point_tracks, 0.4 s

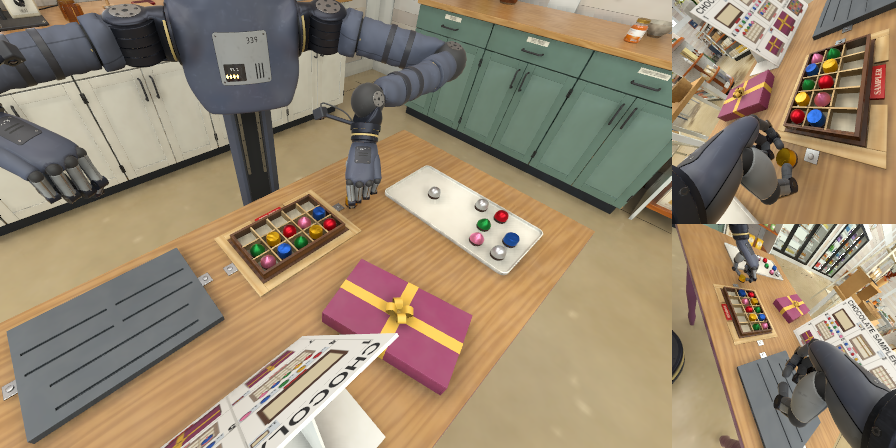R -386 -41 482, -4 69 72, 98 16 -10, 0, tips 17 35 107, 18 58 108, 7 43 74, -10 40 66, -21 39 60. L 38 -55 743, -5 69 72, 6 -72 69, 13, tips 18 -27 107, 17 -66 108, 6 -44 68, -10 -40 60, -21 -39 55. Base. Camera 515, 4 -69 -72
0: (32.4, 124.2, 0.395)
1: (77.3, 195.0, 0.483)
2: (89.4, 197.1, 0.481)
3: (0.017, 0.035, 0.107)
4: (0.018, 0.058, 0.108)
5: (0.007, 0.043, 0.074)
6: (-0.010, 0.040, 0.066)
7: (-0.021, 0.039, 0.060)
10: (355.7, 156.8, 0.657)
11: (351.2, 195.0, 0.755)
12: (350.8, 204.3, 0.732)
13: (0.018, -0.027, 0.107)
14: (0.017, -0.066, 0.108)
15: (0.006, -0.044, 0.068)
16: (-0.010, -0.040, 0.060)
17: (-0.021, -0.039, 0.055)
base: (0.000, 0.000, 0.000)

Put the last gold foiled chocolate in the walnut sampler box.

0: (32.3, 124.0, 0.395)
1: (77.1, 194.9, 0.483)
2: (89.4, 197.0, 0.481)
5: (0.006, 0.044, 0.074)
6: (-0.010, 0.040, 0.065)
7: (-0.022, 0.040, 0.059)
10: (328.4, 139.5, 0.624)
11: (327.3, 182.3, 0.721)
12: (326.2, 190.6, 0.701)
13: (0.017, -0.028, 0.105)
14: (0.018, -0.061, 0.107)
15: (0.006, -0.044, 0.067)
17: (-0.021, -0.040, 0.054)
